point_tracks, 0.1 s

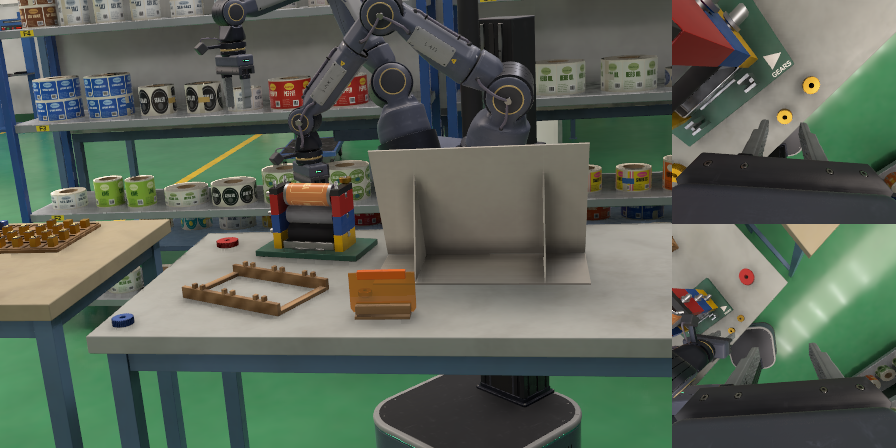R -248 -308 2166, 8 96 26, -62 -16 77, 70. L -54 -33 2088, 9 96 25, -42 -20 89, 43. Base. Camera 565, -8 -96 -26
0: (232.4, 54.0, 2.135)
1: (247.1, 102.7, 2.132)
2: (228.2, 101.0, 2.201)
10: (308.2, 161.6, 2.057)
11: (307.8, 207.3, 2.116)
12: (318.0, 212.0, 2.060)
base: (0.000, 0.000, 0.000)

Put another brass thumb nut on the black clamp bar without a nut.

0: (232.4, 54.0, 2.136)
1: (247.0, 102.7, 2.132)
2: (228.2, 101.0, 2.201)
10: (309.1, 166.7, 2.060)
11: (308.8, 212.3, 2.118)
12: (318.2, 217.0, 2.065)
